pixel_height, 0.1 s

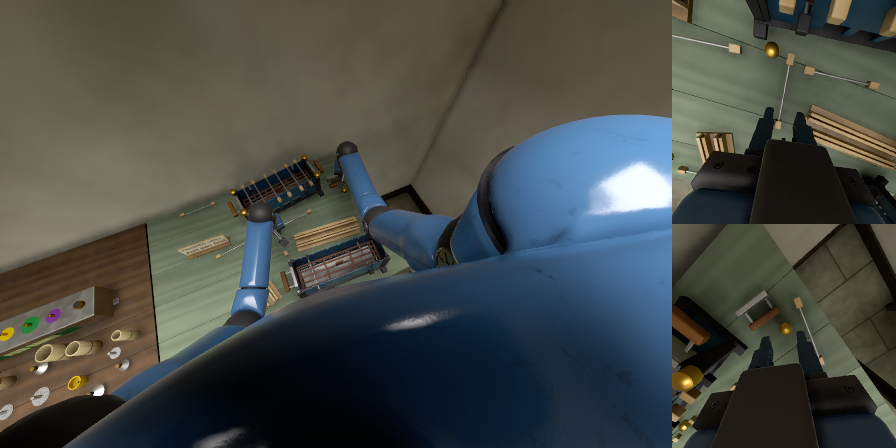R 42 817 627, 1 97 26, 100 0 -6, 36. L -244 814 350, -9 99 15, 84 0 54, 30. Base. Camera 930, 0 90 43, 100 0 0

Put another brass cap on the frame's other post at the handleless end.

R344177110 L273233113 B500500500
